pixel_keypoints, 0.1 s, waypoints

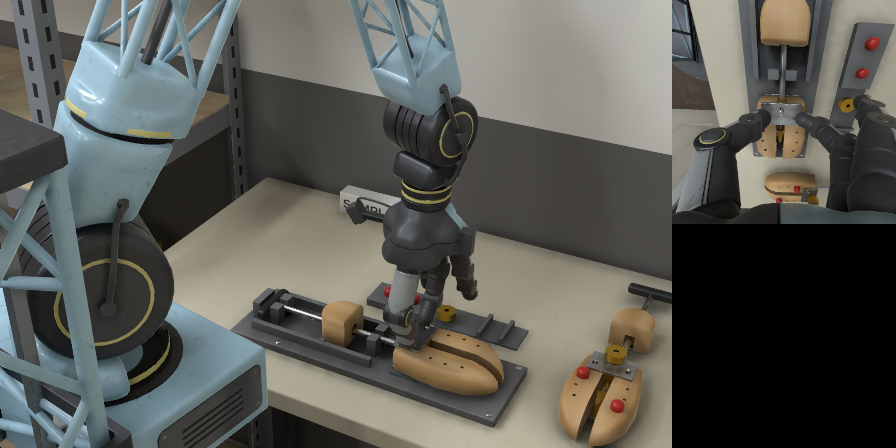R 106 124 1236, -1 86 50, 49 -43 75, 33, tips 0 -30 176, 30 98 175, 0 26 178, -30 102 174. Camera 795, -1 -87 -49

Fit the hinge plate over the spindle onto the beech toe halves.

R584522500574652504586630495t500501499i500514491m500497498r500512492
